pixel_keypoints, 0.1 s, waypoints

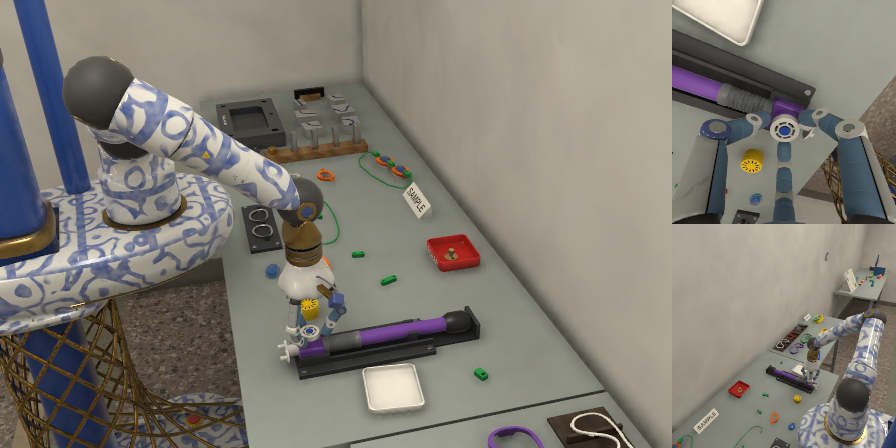R -44 182 1189, 5 86 51, -100 8 -4, 38, tips 0 -26 147, 24 14 147, -24 14 147. Base. Camera 819, -5 -86 -50

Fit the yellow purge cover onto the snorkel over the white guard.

R468567499491651499455656499t500497500i502501500m498501500 B500500500
